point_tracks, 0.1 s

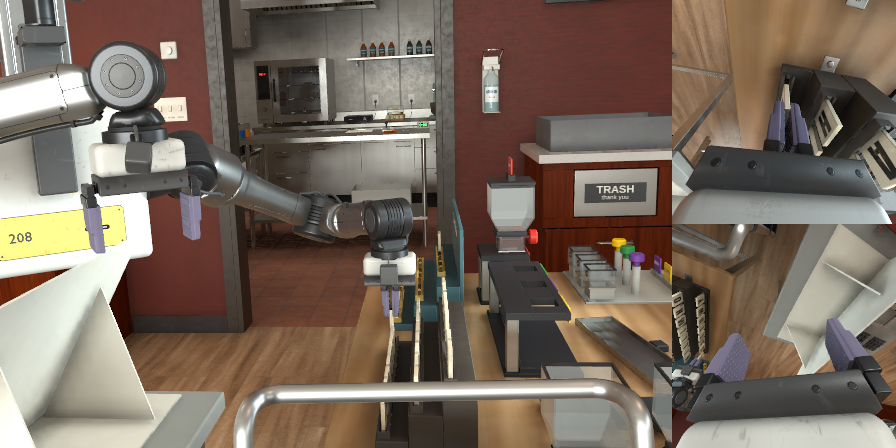R -215 11 777, 5 98 19, -88 13 -45, 94. L 105 159 1308, 5 98 19, 99 -2 -13, 5. Base. Camera 508, -5 -98 -19
0: (133.3, 125.3, 0.754)
1: (193.7, 225.7, 0.802)
2: (91.7, 239.6, 0.752)
10: (388.2, 245.2, 1.285)
11: (396.9, 306.7, 1.306)
12: (383.8, 306.8, 1.309)
base: (0.000, 0.000, 0.000)

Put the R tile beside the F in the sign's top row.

0: (133.3, 125.4, 0.754)
1: (193.6, 225.8, 0.803)
2: (91.6, 239.6, 0.752)
10: (382.4, 234.6, 1.294)
11: (389.8, 295.9, 1.315)
12: (379.3, 296.0, 1.318)
